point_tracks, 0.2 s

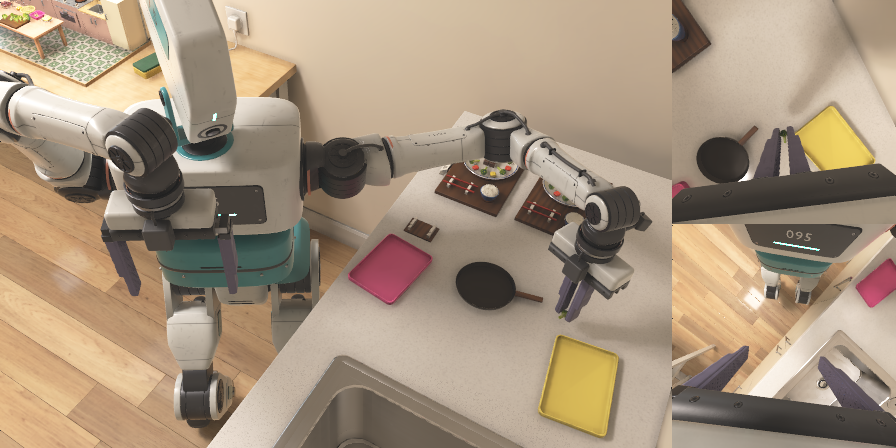R -217 85 898, 1 68 73, 100 -2 1, 128. L 418 155 1137, 1 69 73, 55 60 -58, 12. Base. Camera 991, 0 -68 -73
0: (165.7, 225.2, 0.810)
1: (130.5, 283.7, 0.897)
2: (234.7, 281.5, 0.899)
10: (585.5, 266.5, 1.050)
11: (573.6, 315.0, 1.128)
12: (559.9, 302.7, 1.147)
base: (0.000, 0.000, 0.000)

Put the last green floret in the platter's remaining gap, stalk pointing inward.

0: (165.8, 225.3, 0.810)
1: (130.5, 283.7, 0.897)
2: (234.8, 281.6, 0.899)
10: (585.6, 249.0, 1.073)
11: (573.6, 296.4, 1.153)
12: (559.5, 286.4, 1.168)
